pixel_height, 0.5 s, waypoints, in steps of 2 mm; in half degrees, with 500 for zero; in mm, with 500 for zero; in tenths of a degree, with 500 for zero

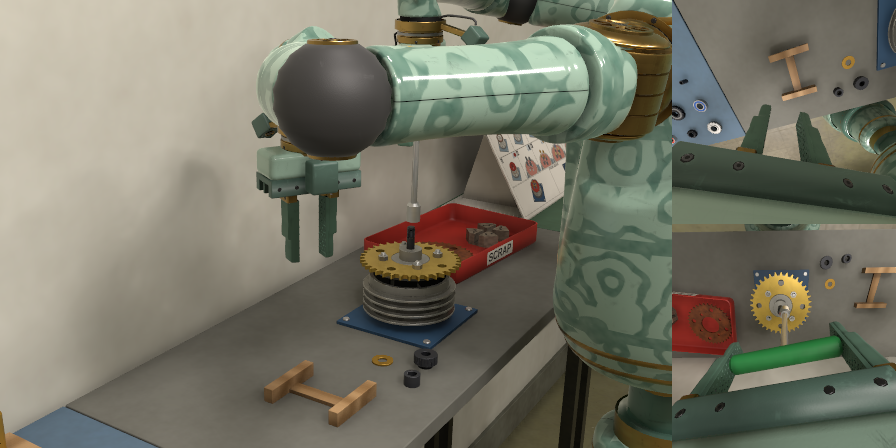R 116 262 1206, 1 100 0, -36 1 -93, 104. L -30 350 953, 0 100 0, 90 0 44, 32. Base. Camera 1402, 0 32 95, 100 0 0

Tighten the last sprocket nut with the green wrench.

R406141554500442500490 L308247526 B500500500
